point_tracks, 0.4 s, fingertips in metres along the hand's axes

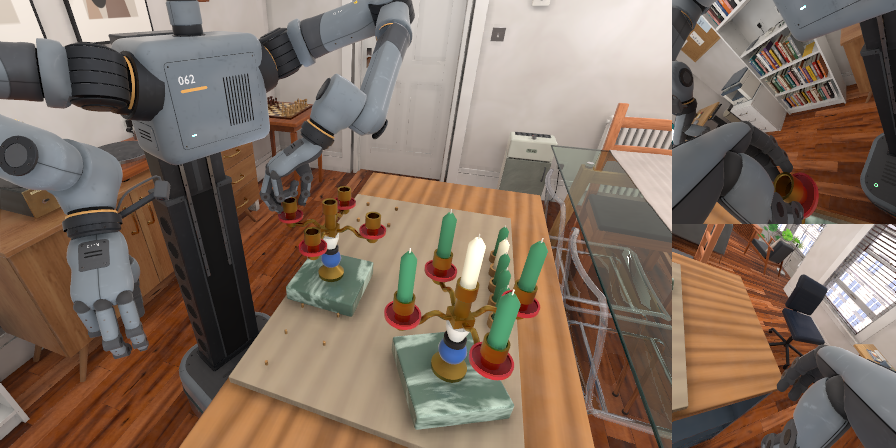R -282 143 509, 1 84 54, 35 50 -79, 49, tips 16 14 123, 27 80 125, 6 80 124, -13 40 67. L -94 -46 737, 2 85 53, 94 -19 27, 33, tips 17 -22 123, 26 -71 124, 6 -72 125, -13 -40 66. Base. Camera 567, -1 -85 -53
0: (103.7, 256.8, 0.444)
1: (136.4, 307.7, 0.536)
2: (131.7, 343.4, 0.481)
3 thumb: (0.016, 0.014, 0.123)
4 index: (0.027, 0.080, 0.125)
5 middle: (0.006, 0.080, 0.124)
6 ring: (-0.013, 0.040, 0.067)
10: (282.8, 143.5, 0.674)
11: (301.3, 198.1, 0.744)
12: (275.9, 202.7, 0.730)
13 thumb: (0.017, -0.022, 0.123)
14 index: (0.026, -0.071, 0.124)
15 middle: (0.006, -0.072, 0.125)
16 ring: (-0.013, -0.040, 0.066)
base: (0.000, 0.000, 0.000)

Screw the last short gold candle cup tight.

0: (103.5, 256.9, 0.444)
1: (136.2, 307.8, 0.536)
2: (131.4, 343.6, 0.481)
3 thumb: (0.017, 0.014, 0.123)
10: (281.9, 143.1, 0.674)
11: (295.6, 195.1, 0.755)
12: (279.2, 205.6, 0.718)
14 index: (0.025, -0.070, 0.124)
